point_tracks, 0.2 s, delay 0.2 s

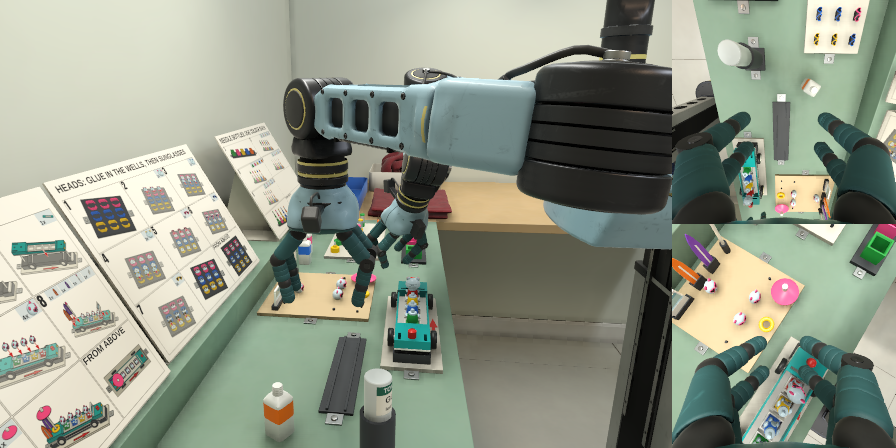R 113 60 976, -18 73 66, 91 -13 39, 33, tips 19 -25 131, 19 24 131, -19 24 131, -19 -25 131. L -13 81 612, 2 96 28, -99 -3 14, 69, tips 19 43 131, 19 -43 131, -19 -43 131, -19 43 131. Base. Camera 450, -1 -96 -28
0: (407.9, 207.7, 0.897)
1: (379.7, 255.1, 0.966)
2: (402.9, 250.9, 0.987)
3: (0.019, -0.025, 0.131)
4: (0.019, 0.024, 0.131)
5: (-0.019, 0.024, 0.131)
6: (-0.019, -0.025, 0.131)
10: (322.3, 194.1, 0.578)
11: (289.6, 285.9, 0.619)
12: (360.0, 289.1, 0.606)
13: (0.019, 0.043, 0.131)
14: (0.019, -0.043, 0.131)
15: (-0.019, -0.043, 0.131)
16: (-0.019, 0.043, 0.131)
base: (0.000, 0.000, 0.000)

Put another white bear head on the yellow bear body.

0: (393.9, 202.9, 0.933)
1: (362.3, 252.0, 0.983)
2: (380.9, 245.5, 1.020)
3: (0.019, -0.026, 0.131)
4: (0.019, 0.026, 0.131)
5: (-0.019, 0.026, 0.131)
6: (-0.019, -0.027, 0.131)
10: (322.5, 193.9, 0.579)
11: (289.7, 285.7, 0.619)
12: (360.1, 289.0, 0.606)
14: (0.019, -0.042, 0.131)
